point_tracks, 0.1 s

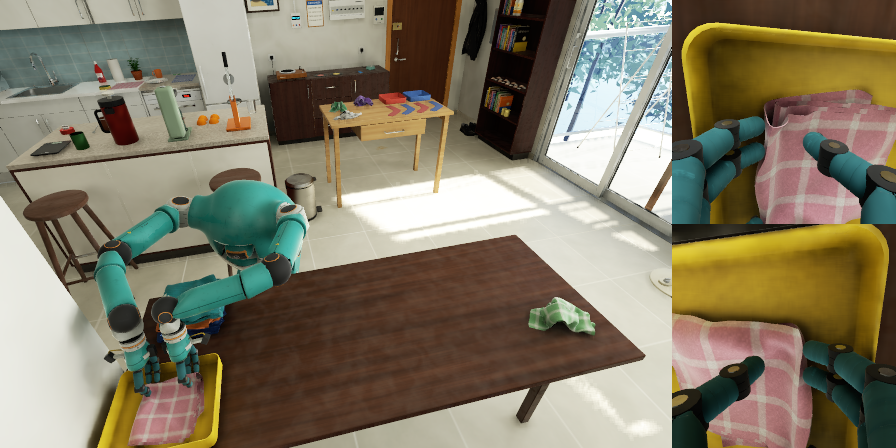R -531 459 979, 7 92 39, -19 -37 91, 30, tips 0 -24 145, 12 23 146, -12 23 146. L -422 440 993, 9 91 40, 19 38 -91, 30, tips 0 24 145, 12 -23 147, -12 -23 147. Base. Camera 959, -5 -82 -58
0: (136.4, 351.3, 0.932)
1: (146.2, 390.8, 0.957)
2: (151.5, 376.8, 1.002)
3: (0.000, -0.024, 0.145)
4: (0.012, 0.023, 0.146)
5: (-0.012, 0.023, 0.146)
10: (177.9, 342.9, 0.945)
11: (187.7, 381.7, 0.971)
12: (191.0, 368.3, 1.016)
13: (0.000, 0.024, 0.145)
14: (0.012, -0.023, 0.147)
15: (-0.012, -0.023, 0.147)
base: (0.000, 0.000, 0.000)

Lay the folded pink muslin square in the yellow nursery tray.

0: (135.3, 350.8, 0.929)
1: (145.6, 390.0, 0.956)
2: (150.8, 375.7, 1.001)
4: (0.012, 0.023, 0.147)
5: (-0.012, 0.023, 0.147)
10: (177.6, 342.1, 0.943)
11: (187.4, 380.9, 0.969)
12: (190.8, 367.2, 1.015)
13: (0.000, 0.024, 0.146)
15: (-0.012, -0.024, 0.146)
